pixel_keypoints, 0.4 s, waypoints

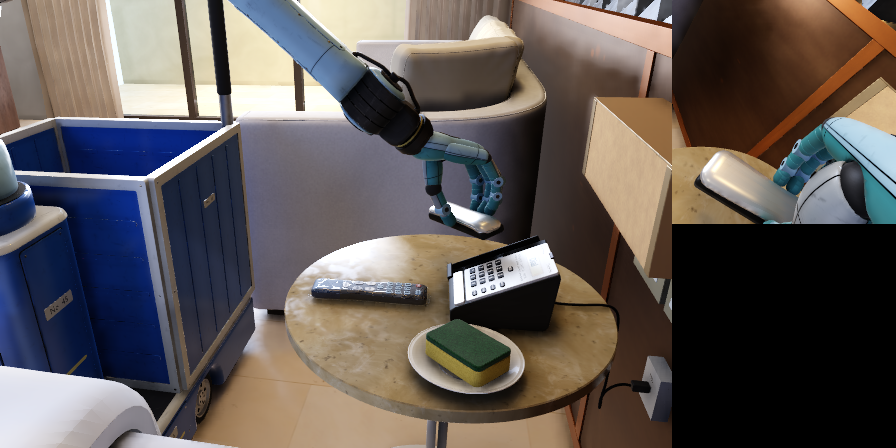R 218 -23 953, 27 90 34, 89 -37 27, 37, tips 17 27 148, 25 82 149, 5 83 149, -15 83 145, -33 79 130. Camera 1013, -2 -92 -40

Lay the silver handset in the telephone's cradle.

R616379472630488463642471477t501516496i499491498m500496499r500498499l500501500
